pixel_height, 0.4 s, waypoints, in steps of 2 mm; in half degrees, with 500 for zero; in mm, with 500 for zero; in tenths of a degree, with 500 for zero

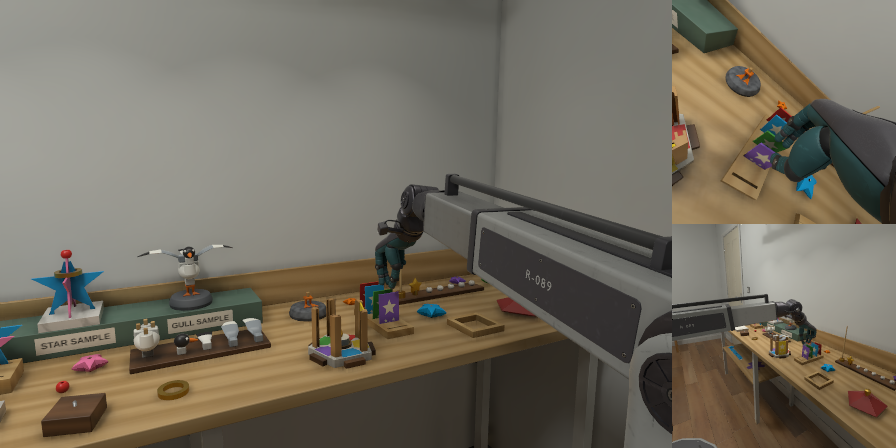R 121 296 1016, 0 100 0, -40 0 91, 16, tips 15 31 122, 24 63 123, 7 63 123, -8 32 78, -18 32 70. Base. Camera 1216, 0 15 99, 100 2 0

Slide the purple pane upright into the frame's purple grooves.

R387284455t500499500i501500501m500500500r500500499l500500500 B500500500
